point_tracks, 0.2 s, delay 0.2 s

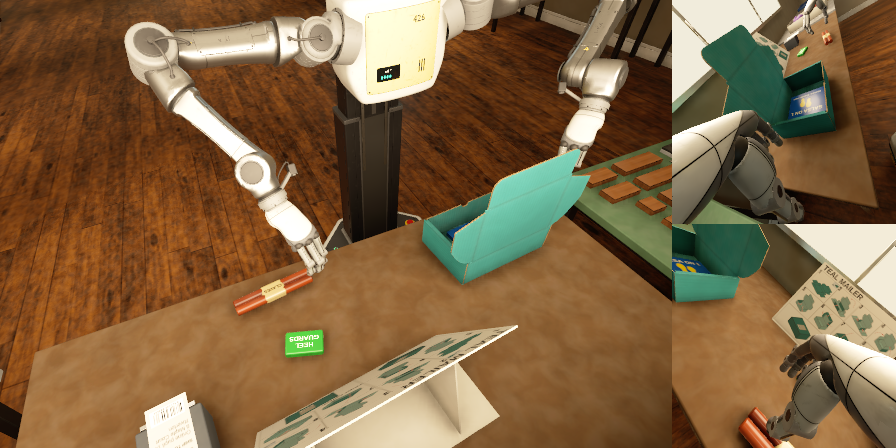R -68 74 912, 9 71 70, 67 47 -57, 67, tips 12 9 134, 25 92 135, 7 92 135, -11 93 132. L 601 -155 1034, 8 71 70, 56 -61 56, 59, tips 10 0 134, 16 -103 135, 7 -47 80, -11 -44 72. Base. Camera 1595, -8 -71 -70
0: (298.3, 217.9, 0.828)
1: (294.9, 245.0, 0.937)
2: (318.2, 264.3, 0.888)
3: (0.012, 0.009, 0.134)
4: (0.025, 0.092, 0.135)
5: (0.007, 0.092, 0.135)
6: (-0.011, 0.093, 0.132)
10: (576.3, 125.1, 0.951)
11: (563.6, 157.4, 1.056)
12: (556.7, 173.0, 1.012)
13: (0.010, 0.000, 0.134)
14: (0.016, -0.103, 0.135)
15: (0.007, -0.047, 0.080)
16: (-0.011, -0.044, 0.072)
base: (0.000, 0.000, 0.000)

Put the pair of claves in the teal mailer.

0: (262.1, 235.2, 0.836)
1: (266.0, 258.2, 0.948)
2: (279.8, 282.7, 0.891)
10: (576.3, 125.1, 0.950)
11: (563.5, 157.5, 1.056)
12: (556.7, 173.0, 1.012)
13: (0.011, 0.000, 0.134)
14: (0.016, -0.102, 0.135)
15: (0.007, -0.047, 0.081)
